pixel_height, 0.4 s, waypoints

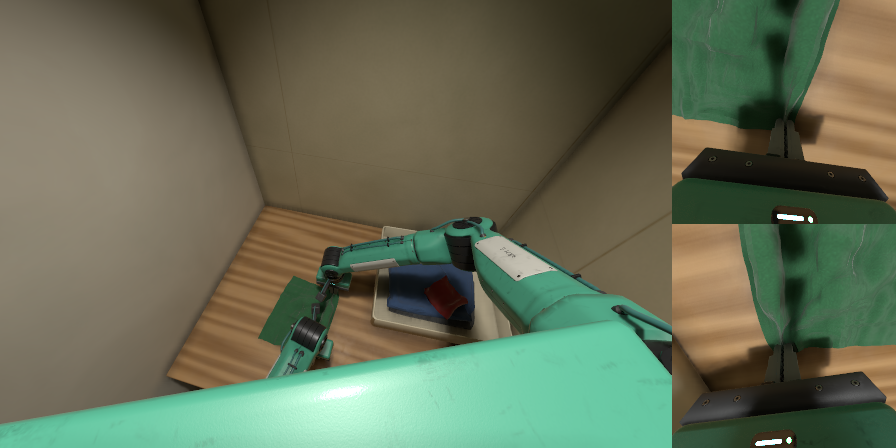R -7 867 377, 0 100 0, -97 0 26, 2. L -66 867 171, 0 100 1, 97 0 -26, 2. Base. Head -9 52. Camera 880, 0 79 62, 100 0 0

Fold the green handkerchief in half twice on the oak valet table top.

R333289014500501500502 L314352014500500500501 B500500500 E501501
